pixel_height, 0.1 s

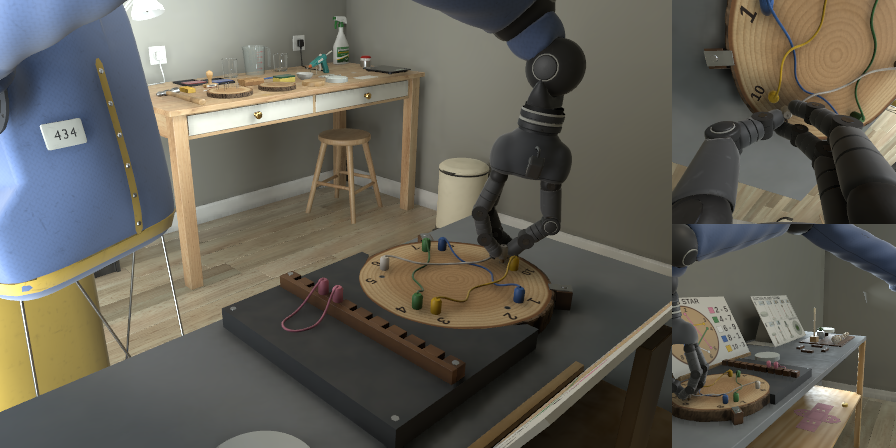R 257 367 815, -14 99 0, -94 -14 30, 0, tips 0 -11 174, 15 14 178, -15 -2 174. Camera 397, 0 38 93, 100 1 0

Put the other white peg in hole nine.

R506244027t500521489i500478490m500489494
